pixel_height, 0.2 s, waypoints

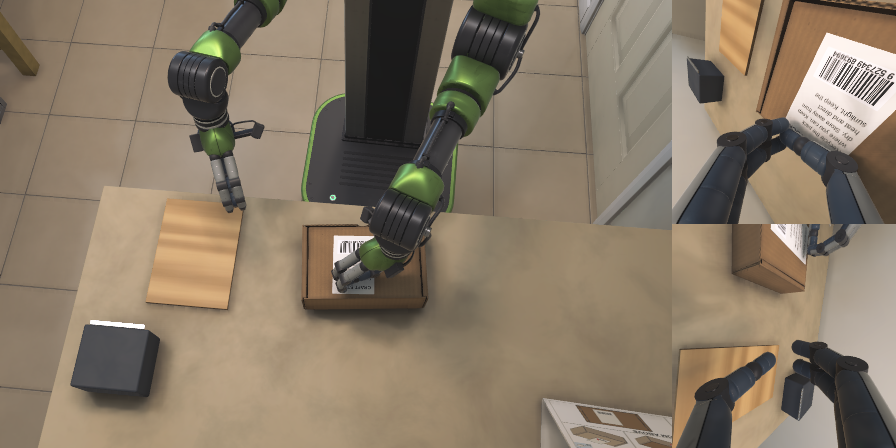R -202 1050 470, 21 59 -78, 16 -81 -56, 17, tips 0 -18 145, 12 17 147, -12 16 146. L -4 1091 328, -61 77 -21, 73 64 24, 0, tips 0 4 143, 12 -3 146, -12 -3 146. Base. Camera 1193, -2 93 37, 100 2 0

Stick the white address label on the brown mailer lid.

R234199143500500500517t500490500i500510499m500510500 L348276118t500508501i500494500m500494500 B500500500
